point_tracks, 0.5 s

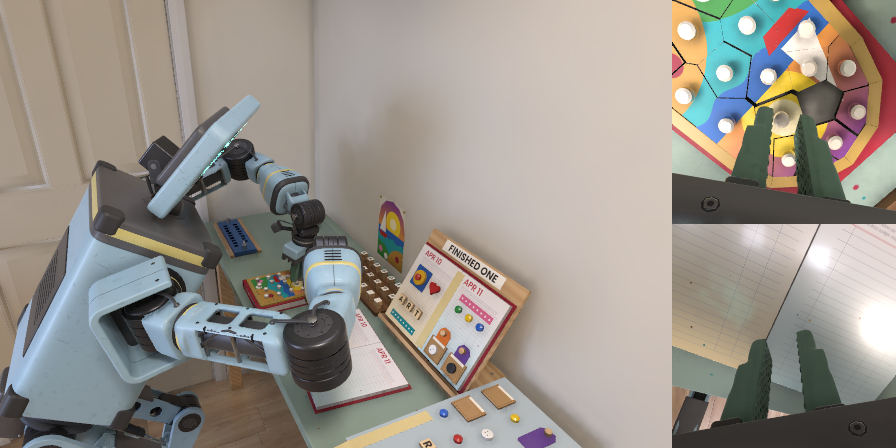R -12 247 1092, -1 90 43, 83 24 -50, 21. L -112 147 1359, -18 83 52, 56 -34 75, 18. Base. Camera 769, 1 -91 -42
0: (329.6, 286.0, 1.041)
1: (322.4, 327.0, 1.102)
2: (337.0, 333.3, 1.082)
10: (302.0, 239.9, 1.297)
11: (300.0, 271.3, 1.373)
12: (291.8, 276.9, 1.345)
base: (0.000, 0.000, 0.000)

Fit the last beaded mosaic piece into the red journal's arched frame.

0: (329.6, 286.1, 1.041)
1: (322.4, 327.1, 1.102)
2: (337.0, 333.3, 1.082)
10: (304.7, 222.8, 1.366)
11: (304.8, 254.3, 1.441)
12: (296.4, 259.8, 1.410)
